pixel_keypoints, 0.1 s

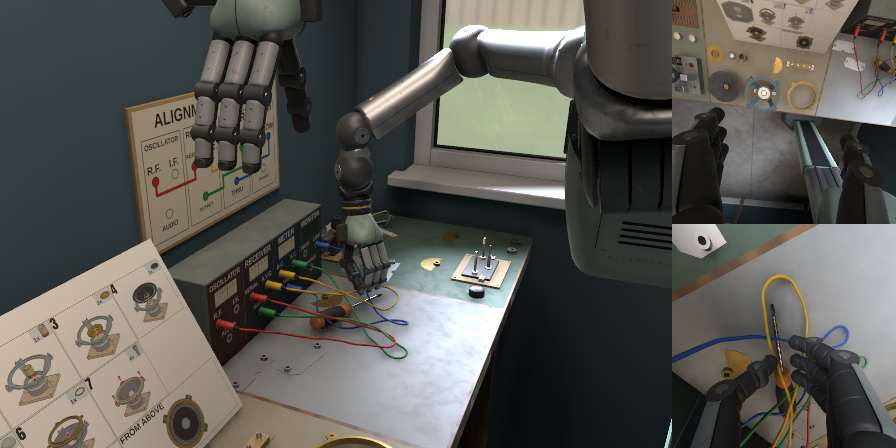R 56 122 1241, 9 98 16, 68 6 -73, 13, tips 0 -16 145, 23 15 147, 0 15 147, -23 15 147. L -64 -85 565, 0 93 37, 36 -34 87, 126, tips 0 76 145, 23 -74 147, 0 -74 147, -23 -74 147. Base. Camera 622, 0 -93 -37

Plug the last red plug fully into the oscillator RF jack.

R519503500520588498529590502t500500500i500501500m500500500r500500500 L425160500463341500391391500 B500500500
